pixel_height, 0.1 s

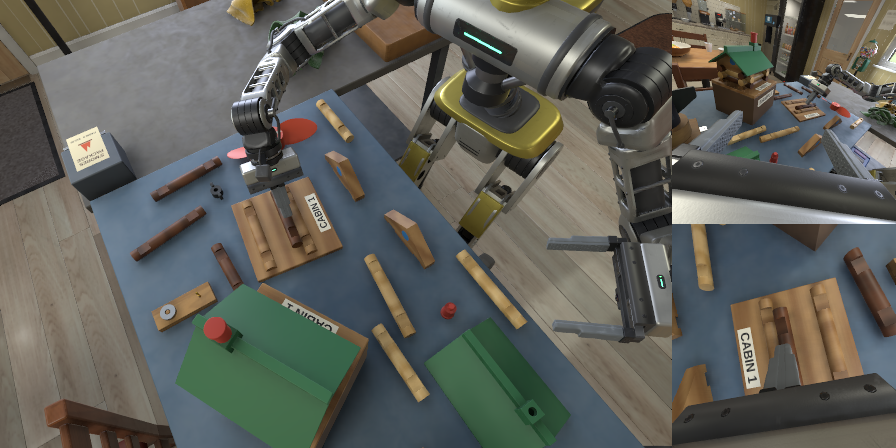R -136 716 428, 19 88 -43, -92 0 -39, 0. L 285 529 191, -96 23 18, 19 1 98, 110. Base. Camera 771, -4 88 48, 100 4 0

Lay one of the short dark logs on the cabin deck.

R285211049 B500500500
